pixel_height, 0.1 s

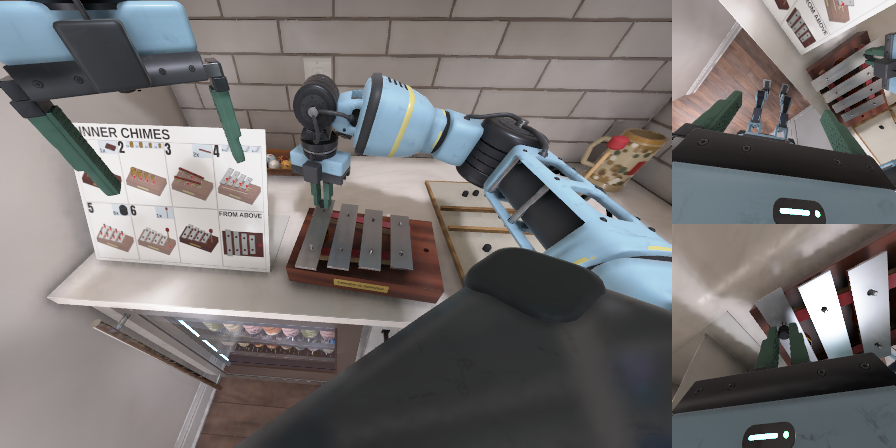R -31 327 403, 0 100 0, 91 0 -42, 15. L -167 121 211, 0 100 0, 86 0 51, 110. Base. Camera 439, 0 71 71, 100 0 0

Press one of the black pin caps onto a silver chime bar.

R322202106499500499493 L176163318
